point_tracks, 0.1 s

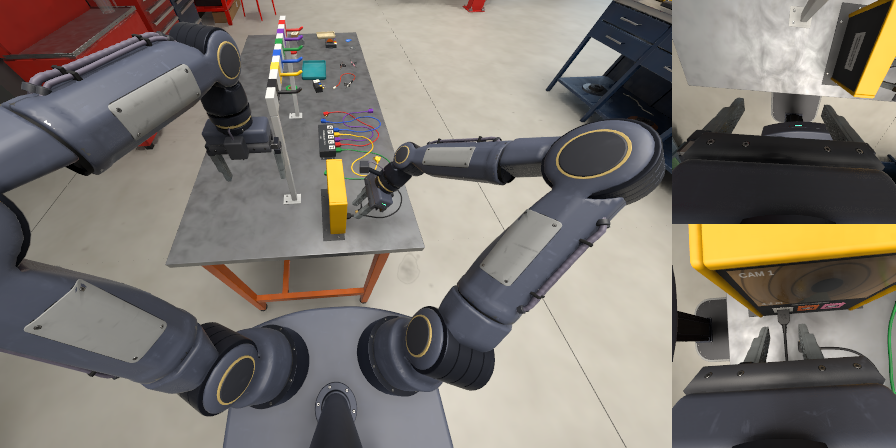R 68 -47 701, -53 49 69, -8 -84 54, 40. L -180 -113 501, 0 54 84, 100 -6 4, 110. Camera 634, 0 -54 -84
0: (382.6, 184.4, 0.618)
1: (357.9, 215.7, 0.685)
2: (355.4, 200.3, 0.717)
10: (234.0, 123.3, 0.400)
11: (283.6, 171.0, 0.503)
12: (224.8, 173.9, 0.499)

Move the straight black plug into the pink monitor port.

0: (377.0, 188.8, 0.631)
1: (353.3, 218.7, 0.699)
2: (351.1, 204.1, 0.730)
10: (234.0, 123.3, 0.400)
11: (283.6, 171.0, 0.504)
12: (224.8, 173.9, 0.499)
